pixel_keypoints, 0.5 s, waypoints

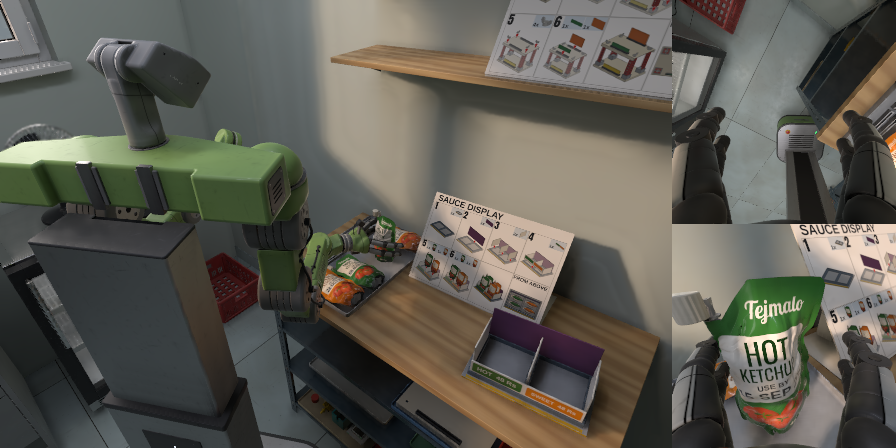R 182 42 1425, 92 -13 37, 37 59 -72, 126, tips 18 -75 147, 18 74 147, -18 74 147, -18 -74 147. L -343 -58 1495, 5 84 54, 97 8 -21, 126, tips 18 74 147, 18 -74 147, -18 -74 147, -18 74 147. Base. Camera 931, -5 -84 -54

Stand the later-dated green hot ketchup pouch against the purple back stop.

R501521474t500500499i500501500m500500500r500500500 L399431500 B500500500
